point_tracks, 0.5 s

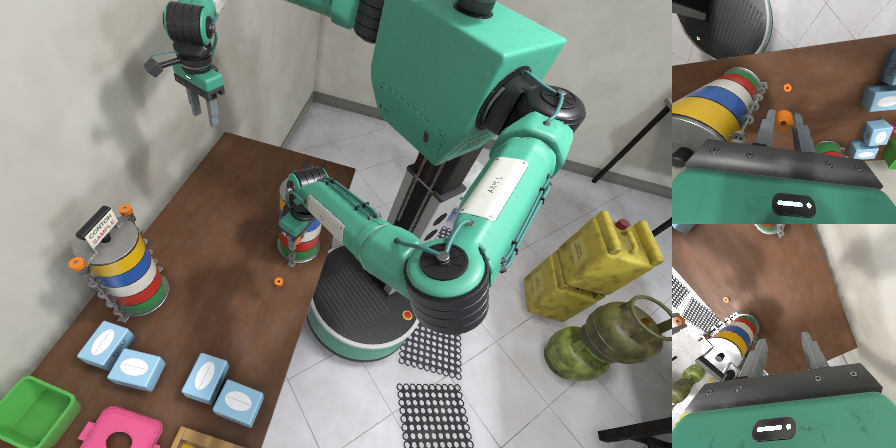R -320 -266 838, -14 62 77, -80 -52 28, 50. L -102 37 880, -22 56 80, -53 62 -58, 25. Base. Camera 1747, 13 -61 -78
0: (195.6, 66.6, 0.745)
1: (214.4, 120.7, 0.828)
2: (194.3, 108.2, 0.848)
10: (302.0, 209.8, 0.785)
11: (290.0, 243.3, 0.867)
12: (300.4, 232.0, 0.894)
base: (0.000, 0.000, 0.000)

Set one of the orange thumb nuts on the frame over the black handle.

0: (195.7, 66.7, 0.746)
1: (214.4, 120.7, 0.829)
2: (194.4, 108.2, 0.849)
10: (301.3, 158.2, 0.758)
11: (290.4, 197.2, 0.842)
12: (298.8, 188.1, 0.864)
